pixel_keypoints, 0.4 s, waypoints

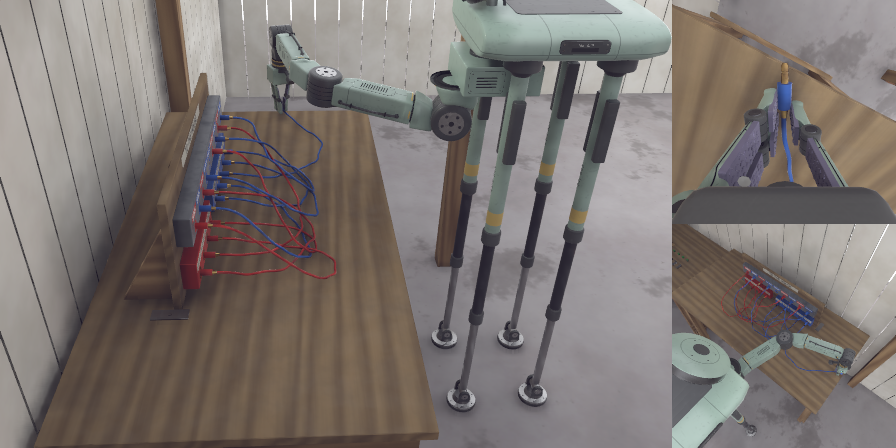R -185 -403 2222, -4 81 59, 87 -26 41, 12. Base. Camera 938, 1 -83 -56

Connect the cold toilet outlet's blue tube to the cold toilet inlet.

R439258434437312436442310436
